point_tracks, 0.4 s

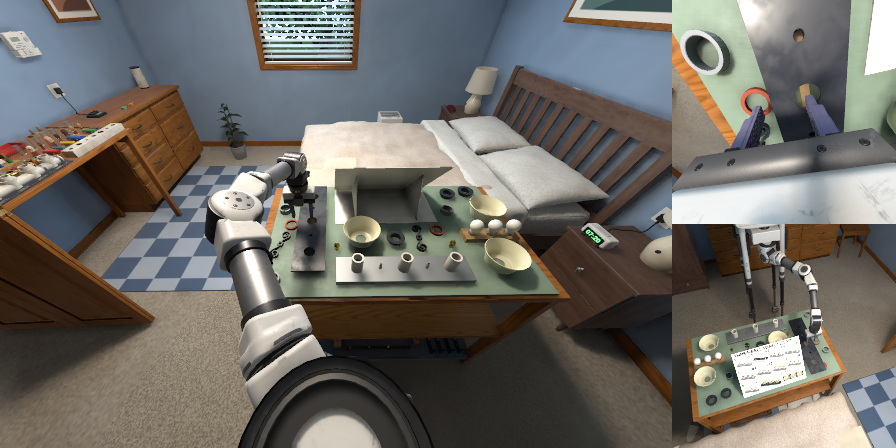R -131 -37 874, 1 71 71, 100 -1 0, 58. Base. Head 0 45. Camera 660, 0 -71 -71
0: (297.8, 188.3, 0.789)
1: (291.6, 213.5, 0.874)
2: (311.5, 213.3, 0.874)
base: (0.000, 0.000, 0.000)
head: (-0.001, 0.784)

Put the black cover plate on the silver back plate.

0: (297.9, 194.5, 0.806)
1: (291.8, 218.7, 0.891)
2: (311.3, 218.5, 0.891)
